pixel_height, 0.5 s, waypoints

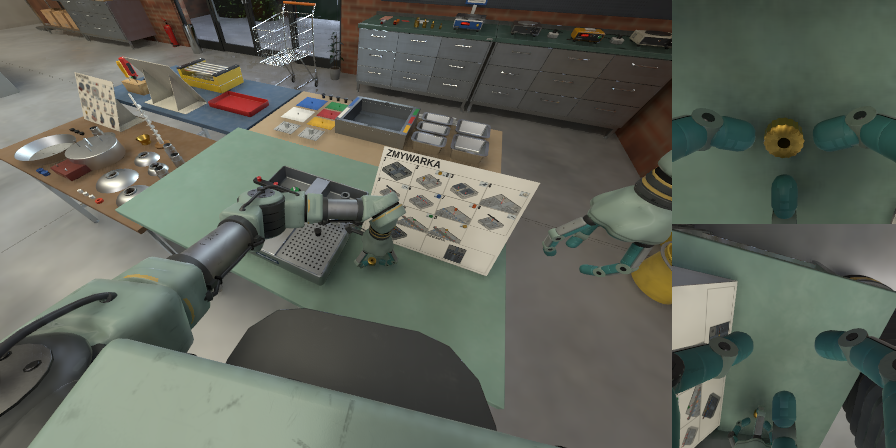R 449 368 226, 0 100 0, -66 0 -75, 48, tips 0 -32 147, 28 16 147, -28 16 147. L 116 633 363, -1 100 0, -7 -1 100, 41, tips 0 29 132, 25 -14 133, -25 -14 133. Base. Camera 654, 0 78 63, 100 0 0

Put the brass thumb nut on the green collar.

R571252286500500500501t500500500i500500500m499499500 L371262001499500499488t500495500i495504500m506504500 B500500500
